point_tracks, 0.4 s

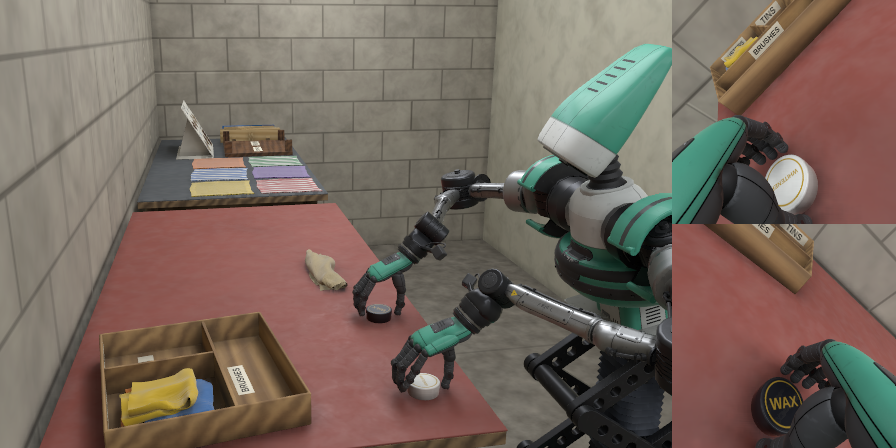R 102 198 1539, -10 96 25, -97 -4 -26, 71, tips 15 5 125, 21 92 126, 4 90 126, -13 90 122, -28 92 108. L 161 288 1227, -11 96 26, 99 8 13, 70, tips 15 -4 125, 21 -89 126, 4 -90 125, -13 -90 122, -28 -91 109. Base. Camera 641, 0 -96 -28
0: (385.8, 259.3, 1.509)
1: (398.0, 308.7, 1.551)
2: (360.4, 308.5, 1.528)
3: (0.015, 0.005, 0.125)
4: (0.021, 0.092, 0.126)
5: (0.004, 0.090, 0.126)
6: (-0.013, 0.090, 0.122)
7: (-0.028, 0.092, 0.108)
10: (432.1, 319.6, 1.195)
11: (445.7, 380.7, 1.233)
12: (398.4, 378.3, 1.221)
13: (0.015, -0.004, 0.125)
14: (0.021, -0.089, 0.126)
15: (0.004, -0.090, 0.125)
16: (-0.013, -0.090, 0.122)
17: (-0.028, -0.091, 0.109)
base: (0.000, 0.000, 0.000)

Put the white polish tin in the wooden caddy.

0: (385.8, 259.3, 1.509)
1: (397.0, 308.7, 1.550)
2: (361.4, 308.5, 1.528)
3: (0.015, 0.008, 0.124)
4: (0.021, 0.090, 0.126)
5: (0.004, 0.086, 0.125)
6: (-0.013, 0.087, 0.122)
7: (-0.028, 0.089, 0.110)
10: (432.1, 319.6, 1.195)
11: (444.8, 380.7, 1.233)
12: (399.3, 378.3, 1.221)
13: (0.015, -0.007, 0.124)
14: (0.021, -0.086, 0.126)
15: (0.004, -0.086, 0.125)
16: (-0.013, -0.087, 0.122)
17: (-0.028, -0.089, 0.110)
